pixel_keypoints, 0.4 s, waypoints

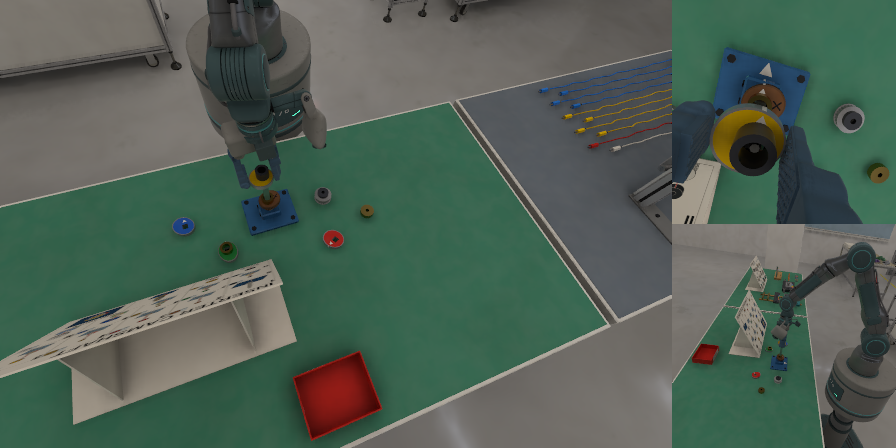R -134 -108 713, 2 44 90, 94 -32 14, 50. Base. Camera 746, 7 -47 -88

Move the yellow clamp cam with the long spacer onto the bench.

R441323435437397445467384444 B501500500
